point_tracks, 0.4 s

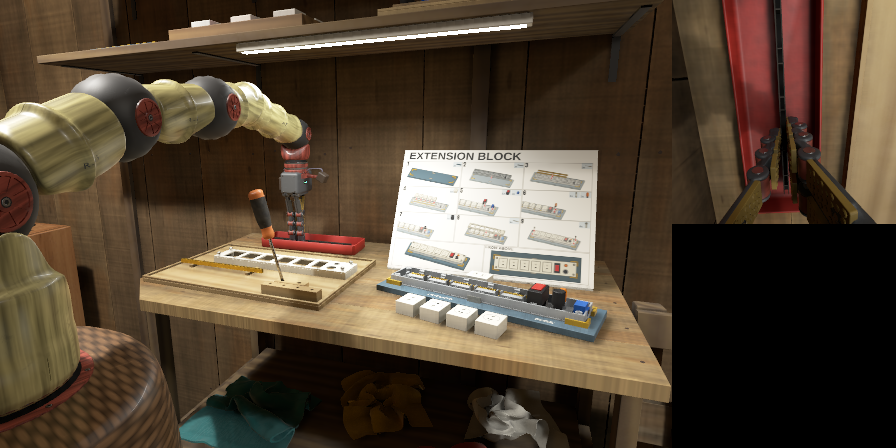R -103 32 1262, 2 98 21, -39 21 -90, 6. Base. Camera 1130, -2 -98 -21
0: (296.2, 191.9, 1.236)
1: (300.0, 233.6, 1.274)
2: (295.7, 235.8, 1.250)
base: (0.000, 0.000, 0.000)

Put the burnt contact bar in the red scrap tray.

0: (296.0, 193.8, 1.237)
1: (299.7, 235.6, 1.272)
2: (296.3, 237.4, 1.254)
